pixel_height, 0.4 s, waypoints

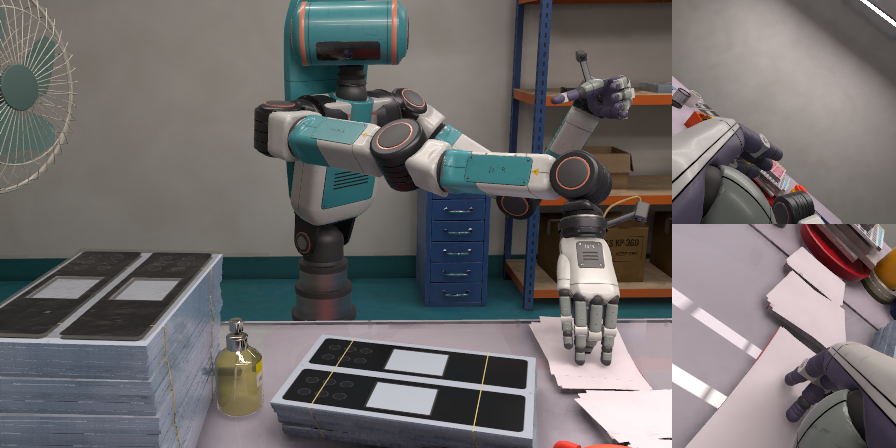R 353 402 903, 2 99 17, -12 17 -98, 72, tips 17 0 122, 21 102 119, 4 71 123, -13 104 119, -28 101 99. L 436 97 1233, -78 8 -62, -60 19 78, 93, tips 15 10 122, 21 -103 119, 4 -105 123, -13 -106 119, -28 -102 98. Camera 428, 0 25 97, 100 1 0

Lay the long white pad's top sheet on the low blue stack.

R590323039493500501501t500500500i500500500m500500500l500500500 L585094331500500500500
